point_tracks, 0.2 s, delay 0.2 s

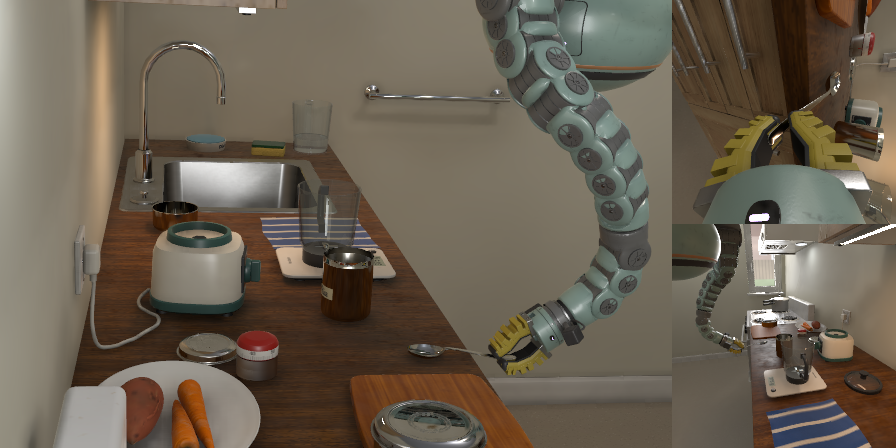R 271 216 1634, -84 54 -3, -50 -80 -35, 7. Camera 1563, 6 -96 -29
0: (562.6, 315.7, 1.637)
1: (504.8, 361.6, 1.638)
2: (497.4, 349.0, 1.629)

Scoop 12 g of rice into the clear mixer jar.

0: (564.4, 294.0, 1.626)
1: (506.3, 339.9, 1.627)
2: (500.6, 330.8, 1.620)
